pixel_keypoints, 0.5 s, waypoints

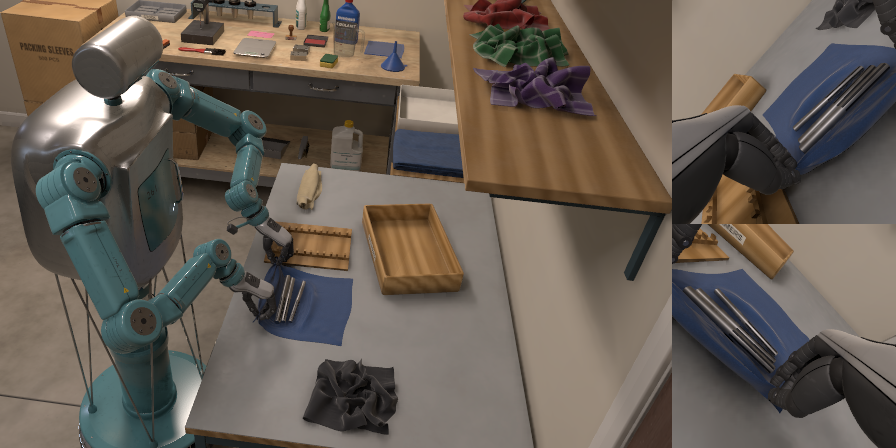R -197 228 1545, -5 80 60, 100 7 -2, 0, tips 16 39 123, 21 54 125, 4 54 124. L -164 106 1705, -5 80 59, -98 -15 13, 0, tips 13 -34 125, 17 -48 124, 4 -50 125. Base. Camera 1960, 6 -80 -59

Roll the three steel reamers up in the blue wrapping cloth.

R422579500420630500425631500t501511496i499490496m500496499 L441504500439553500444554500t504480493i502512495m500504498 B500500500
